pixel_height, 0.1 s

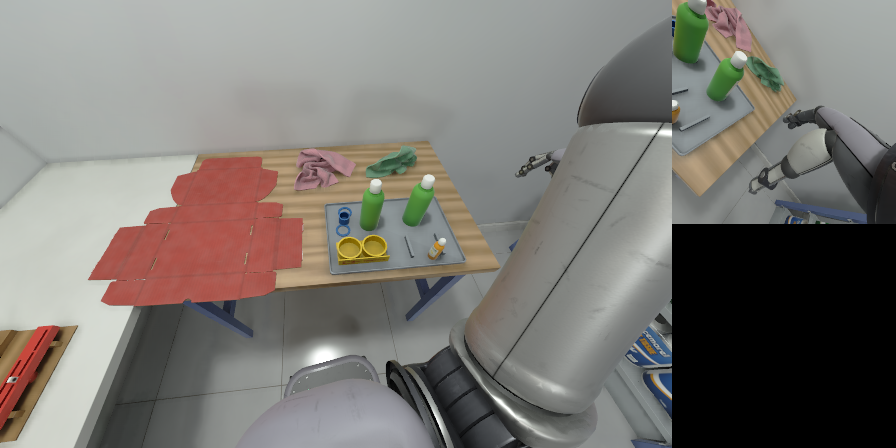R 420 332 332, 0 100 0, -23 0 97, 81, tips 13 -10 103, 20 89 104, 5 90 105, -9 34 64. Base. Camera 573, 0 81 59, 100 0 0

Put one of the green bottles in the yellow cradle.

R538188241t500500500i500500500m500500500r500500492 B500500500
